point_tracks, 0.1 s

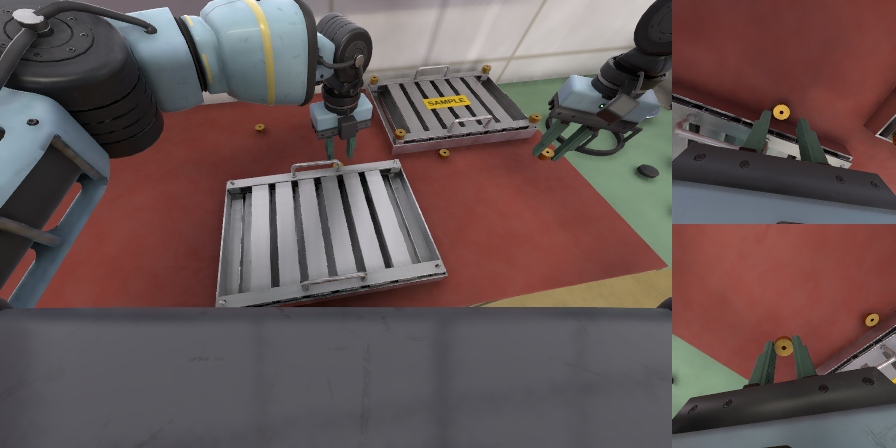R 422 -145 444, 0 49 87, -92 -35 20, 24. L 10 -161 520, 0 50 86, 94 -30 17, 37. Base. Head 0 60. Camera 419, 0 -50 -87
0: (612.7, 88.6, 0.340)
1: (560.0, 153.1, 0.440)
2: (535.7, 146.9, 0.449)
10: (340.0, 103.8, 0.416)
11: (350.5, 150.6, 0.525)
12: (327.6, 156.6, 0.515)
base: (0.000, 0.000, 0.000)
head: (-0.001, 1.048)

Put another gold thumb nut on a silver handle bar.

0: (612.6, 88.3, 0.340)
1: (557.6, 152.4, 0.441)
2: (537.7, 147.3, 0.448)
10: (338.2, 115.7, 0.435)
11: (348.7, 158.6, 0.544)
12: (326.6, 164.5, 0.534)
head: (-0.002, 1.046)
